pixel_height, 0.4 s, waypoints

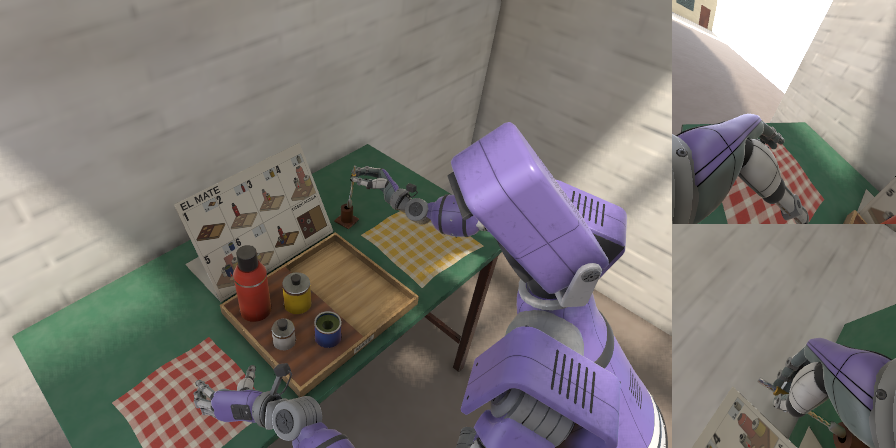R 59 968 1240, -99 -7 11, 11 -1 99, 7, tips 15 35 124, 25 56 126, 6 57 125, -10 41 59. L -229 981 574, -31 50 81, 93 -1 36, 95, tips 15 8 124, 21 -102 126, 4 -102 126, -12 -102 122. Base. Camera 1154, 0 68 73, 100 0 0

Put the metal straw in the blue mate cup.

R355171204499499500493t502516495i498492497m499493496r500502497 L226378172500499500501t500500500i500500500m500500500r500500500 B500500500
